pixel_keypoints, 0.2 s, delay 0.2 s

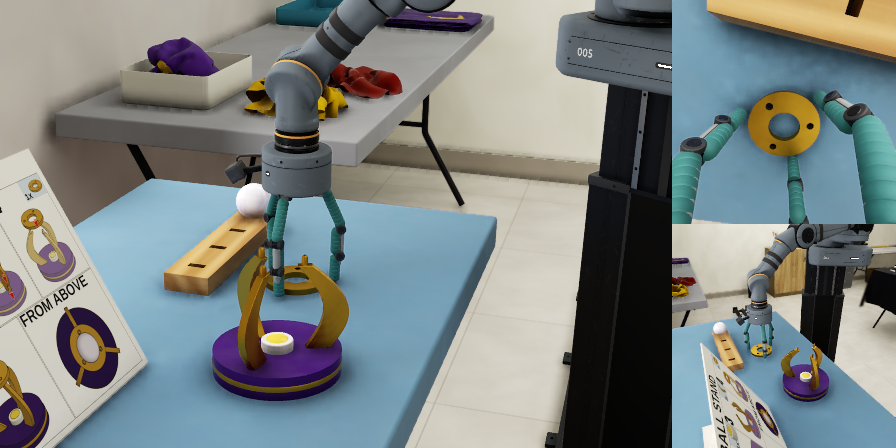R -60 77 1560, -2 94 34, -61 -28 74, 100. Camera 614, 2 -94 -34

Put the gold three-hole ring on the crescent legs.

R460462500480592504439560496
